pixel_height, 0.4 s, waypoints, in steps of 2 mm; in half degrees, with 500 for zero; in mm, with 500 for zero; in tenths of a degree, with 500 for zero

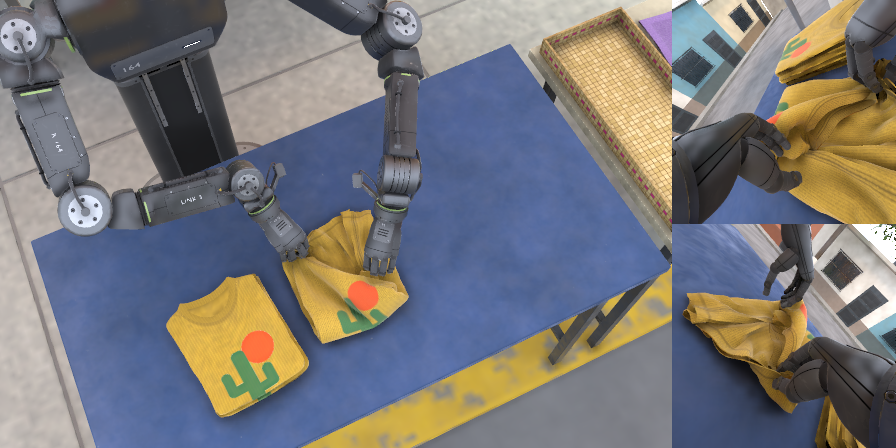R -139 1457 658, 6 100 -6, 71 -8 -70, 0, tips 16 39 103, 19 51 107, 7 48 106, -11 40 102, -24 42 92. L 22 1431 624, -1 100 -1, 31 1 95, 30, tips 13 -18 105, 18 -61 105, 3 -60 105, -11 -61 102, -23 -62 92. Base. Camera 2268, -4 90 44, 100 4 0

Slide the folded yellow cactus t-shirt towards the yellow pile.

R295247406500500500500t503534474i497473486m497486493r500500500l500500500 L375259416501502500501t500500499i500500500m500500500r500500500l500500500 B500500500
